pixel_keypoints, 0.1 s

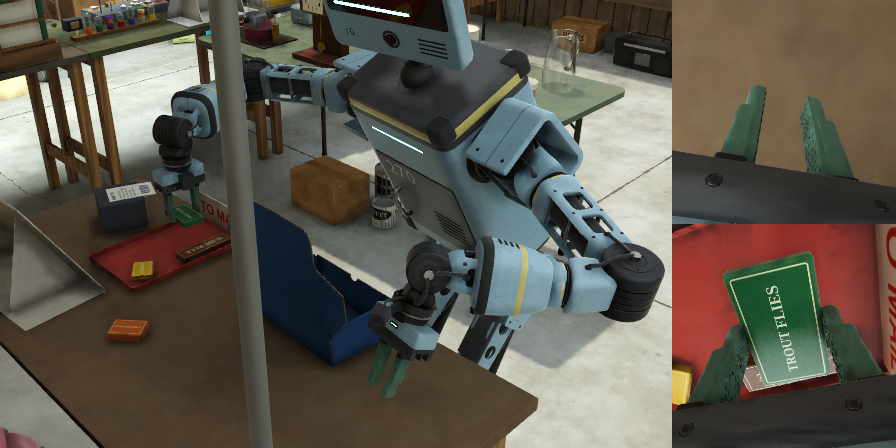R -365 -28 1900, 3 88 48, 77 -33 55, 55. L 74 257 1278, -33 91 23, -56 -39 73, 28. Base. Camera 956, -2 -88 -48

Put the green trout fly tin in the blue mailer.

R344414497338489499361476496 L570638500
